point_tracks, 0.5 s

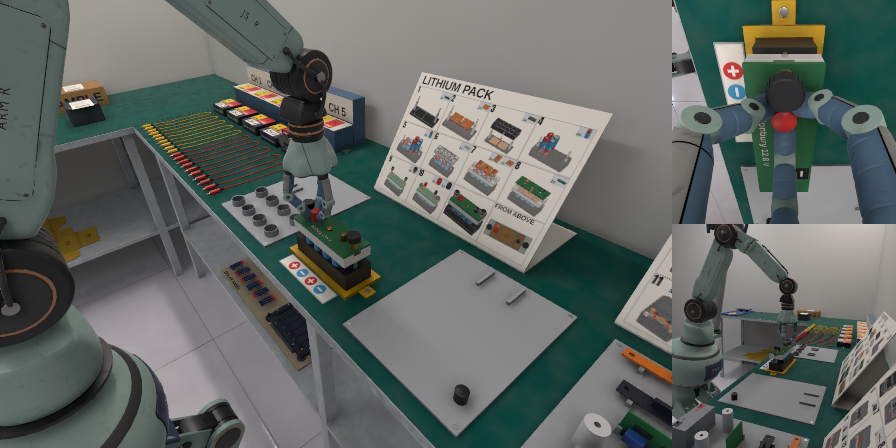R -40 -26 729, 6 82 56, 99 -11 6, 15, tips 0 -14 147, 13 5 147, -15 9 147. Base. Camera 490, -5 -82 -57
0: (308.0, 151.3, 0.662)
1: (305.0, 210.6, 0.728)
2: (323.1, 208.7, 0.730)
3: (0.000, -0.014, 0.147)
4: (0.013, 0.005, 0.147)
5: (-0.015, 0.009, 0.147)
base: (0.000, 0.000, 0.000)

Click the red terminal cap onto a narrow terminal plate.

0: (308.0, 150.3, 0.661)
1: (303.1, 210.0, 0.727)
2: (325.0, 207.6, 0.729)
3: (0.000, -0.019, 0.147)
4: (0.017, 0.007, 0.147)
5: (-0.017, 0.010, 0.147)
